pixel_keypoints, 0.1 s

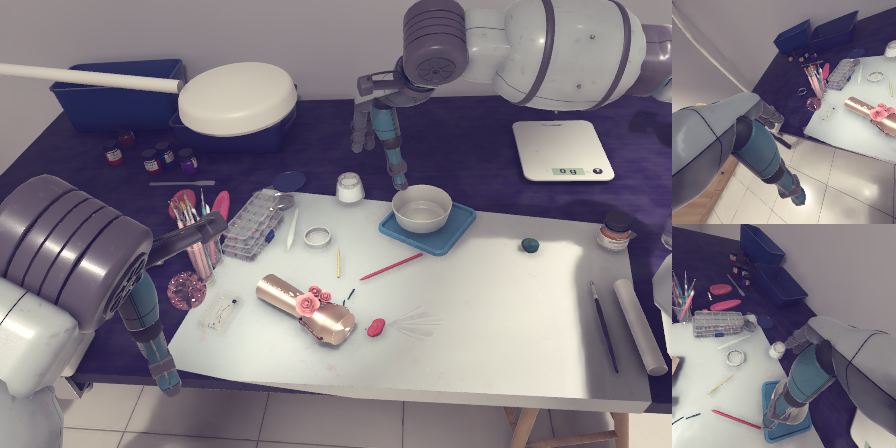R 72 -107 903, 5 81 59, -39 -53 76, 119, tips 21 -14 152, 30 130 154, 6 130 155. L -213 122 590, 9 75 65, 62 47 -63, 119, tips 22 14 152, 30 -130 154, 6 -130 154. Camera 687, -9 -75 -65

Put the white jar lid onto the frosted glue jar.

R533298490555430496518372494 L263549500331728500281612500
